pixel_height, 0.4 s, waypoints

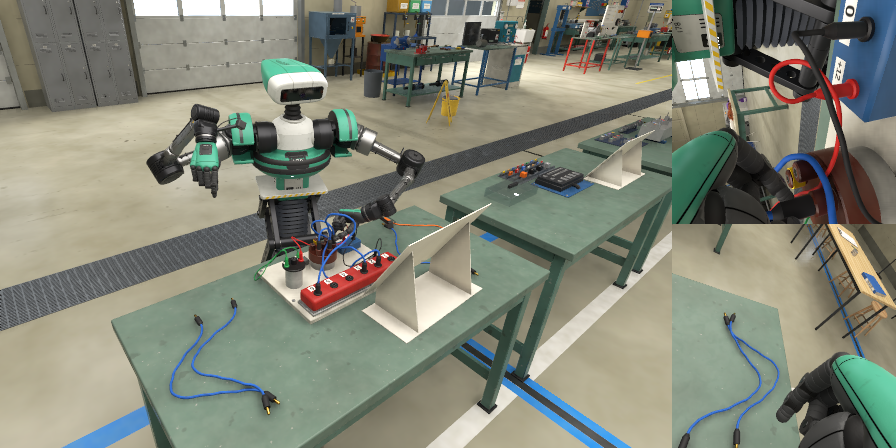R -336 526 1137, 2 100 -1, 16 -1 -99, 16, tips 15 25 124, 16 68 125, 6 44 74, -10 40 66, -21 39 60. L 26 786 1327, -64 63 -44, 55 -3 -83, 1, tips 12 -37 124, 15 -61 125, 7 -45 63, -10 -43 56, -22 -42 51. Base. Camera 917, 2 48 88, 100 -4 0

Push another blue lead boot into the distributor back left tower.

R214190390501499500499t500500500i500500500m500500500r500500500l500500500 L335237131500499498502t500502500i500498500m500500500r500500500l500500500 B500500500
